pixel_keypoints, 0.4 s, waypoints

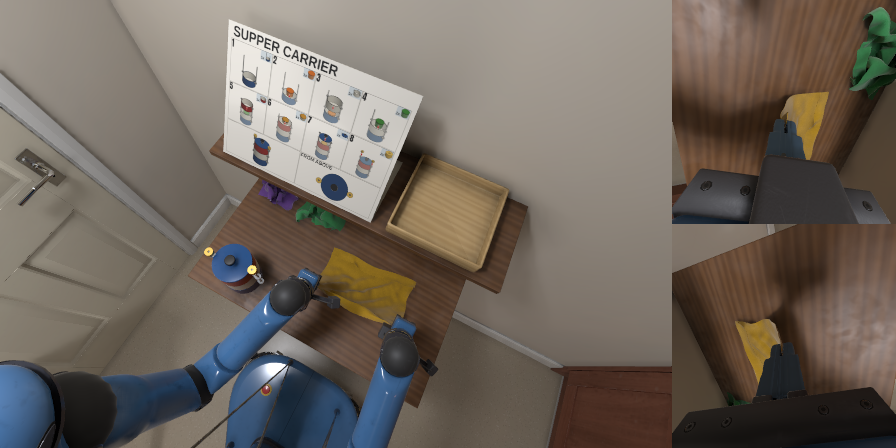R 163 279 874, 16 6 98, -44 90 1, 2. L -65 170 917, 17 6 98, 44 -90 -2, 2. Base. Camera 1037, 2 -40 -92

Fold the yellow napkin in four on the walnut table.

R565669461568632461564647467 L465591465482566464477580470 B500501500
